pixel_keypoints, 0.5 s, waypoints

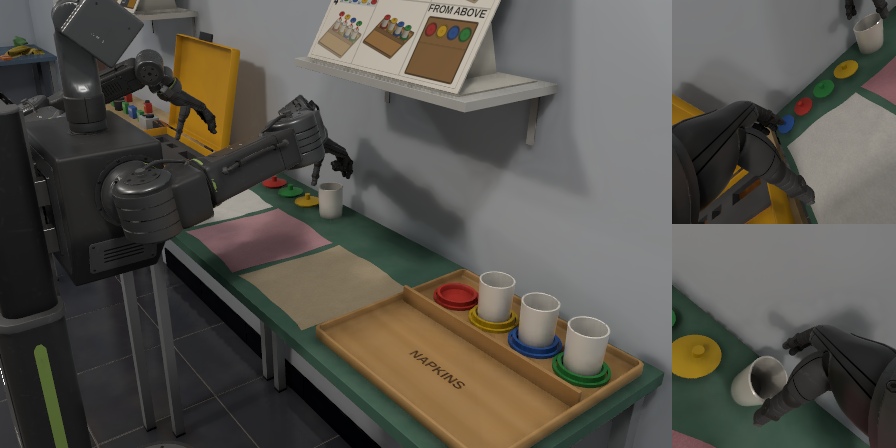R -13 -114 1584, 1 91 41, 81 -25 53, 81, tips 13 -9 104, 20 87 105, 5 87 105, -8 33 56, -18 33 50. L -361 -234 1659, 0 91 41, -81 24 -53, 81, tips 13 10 103, 18 -89 104, 3 -90 105, -11 -90 102, -24 -88 86. Base. Camera 645, 0 -91 -41

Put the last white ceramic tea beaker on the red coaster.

R492380510t500501501i500499501m500499500r500500500l500500499 L356294500 B500500500
